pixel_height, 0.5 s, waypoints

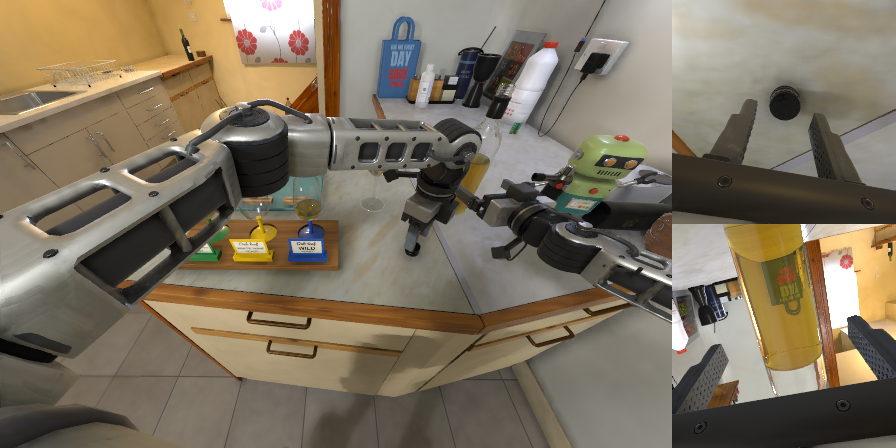R 334 291 428, -11 14 98, -99 0 -11, 110. L 175 357 331, 0 100 0, 70 0 71, 49. Base. Head 12 44. Camera 406, 0 69 72, 100 0 0

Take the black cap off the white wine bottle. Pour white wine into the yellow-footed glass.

R463173104500500500500 L412247014500500500500 B500500500
